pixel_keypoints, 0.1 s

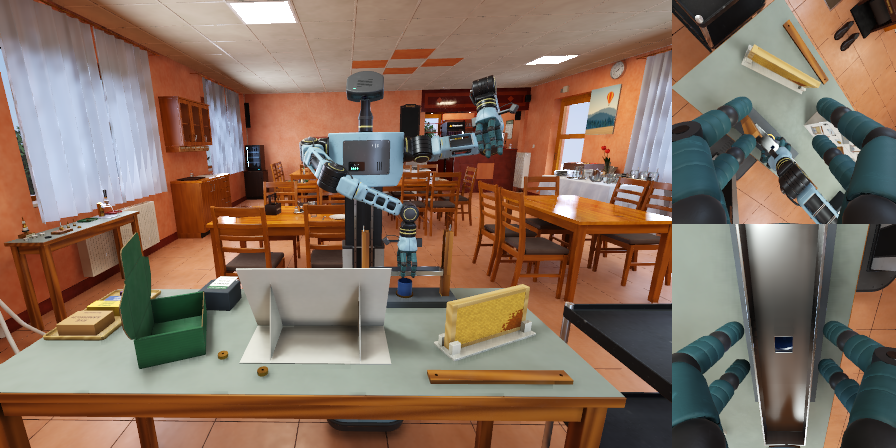R 263 172 1224, 1 97 23, 3 -23 97, 63, tips 19 -40 131, 19 39 131, -19 39 131, -19 -39 131. L 498 -242 1049, 0 98 -21, -65 -16 -74, 51, tips 18 34 131, 19 -34 131, -19 -33 131, -19 34 131. Base. Camera 590, -2 -97 -24

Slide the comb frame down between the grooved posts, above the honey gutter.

R570520500571571504567561495t500500500i500501500m500501500r500499500 L649336500650382504656391497i500500500m500500500r500500500 B500500500
